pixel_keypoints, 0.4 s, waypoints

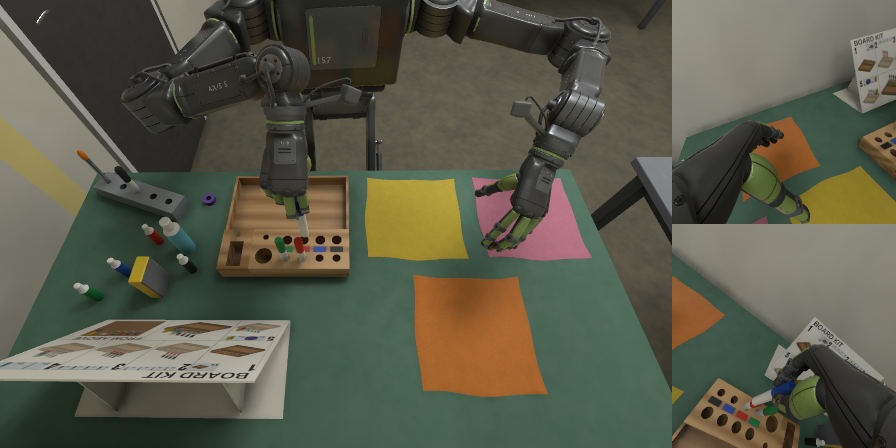R -64 -36 603, 1 54 84, -3 84 -54, 9, tips 15 34 124, 23 55 125, 6 60 126, -10 43 56, -22 42 51. L 292 -14 650, -44 43 79, 8 -85 51, 96, tips 15 12 123, 21 -106 124, 4 -106 125, -13 -107 122, -28 -104 102. Base. Camera 760, -2 -51 -86

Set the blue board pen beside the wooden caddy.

R473441583479493564478506573t500514495i499496499m500492496r500500500l500500500 L703440500642452500651527500 B500500500
